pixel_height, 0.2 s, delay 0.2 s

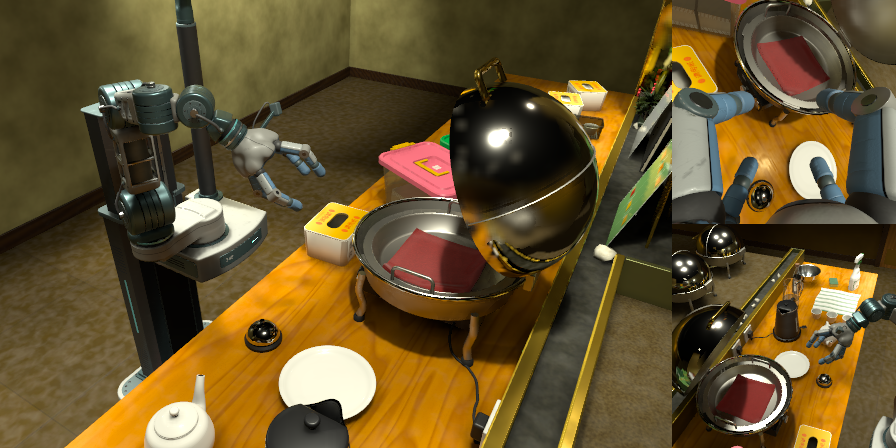R -72 545 1013, 73 68 6, -10 19 -98, 95, tips 0 -55 157, 59 0 158, 0 59 158, -59 0 158. Camera 886, 1 53 85, 100 -1 0

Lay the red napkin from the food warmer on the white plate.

R344186335509524523483t500508499i488500499m500488499r512500499
